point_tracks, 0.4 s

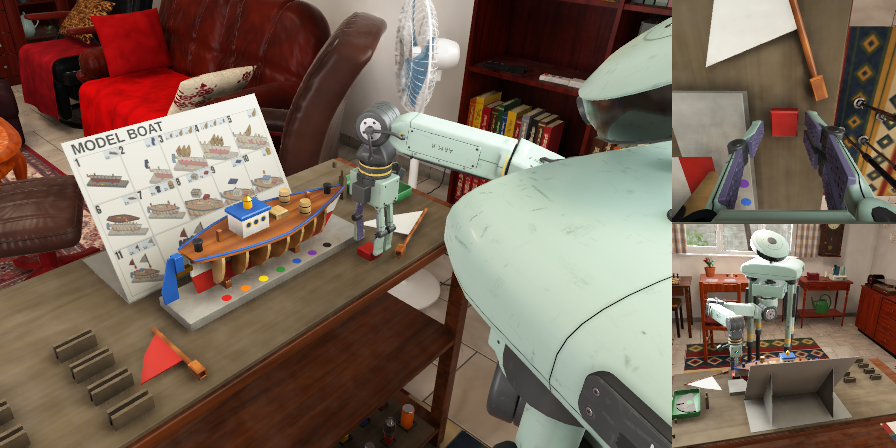R 70 28 1136, -3 86 51, 71 37 -59, 51. Base. Camera 653, 2 -86 -51
0: (373.0, 184.4, 1.075)
1: (356.4, 230.2, 1.157)
2: (382.7, 243.9, 1.115)
base: (0.000, 0.000, 0.000)

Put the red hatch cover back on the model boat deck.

0: (372.4, 193.0, 1.085)
1: (356.1, 237.9, 1.167)
2: (382.0, 251.7, 1.125)
